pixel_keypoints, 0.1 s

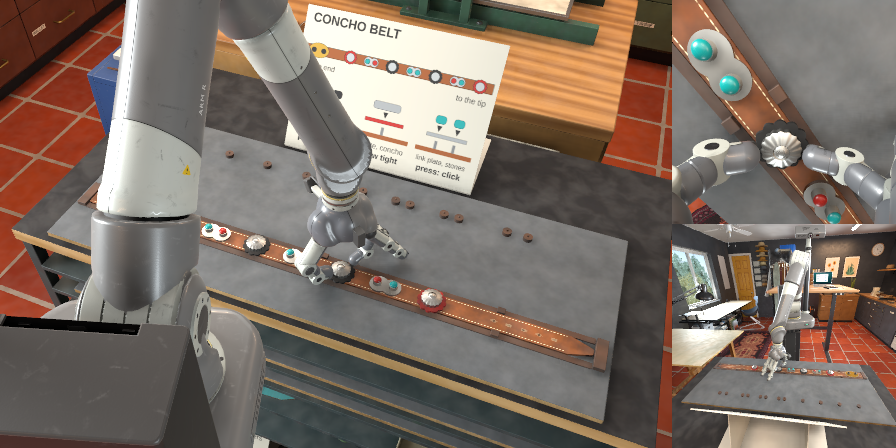R 11 78 1204, 2 68 74, 85 -40 34, 35, tips 0 -32 158, 30 108 170, 0 26 161, -30 110 169. Base. Camera 958, 1 -69 -73

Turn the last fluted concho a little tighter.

R504496500491575499520553501t500498500i500509493m500506499r500512491
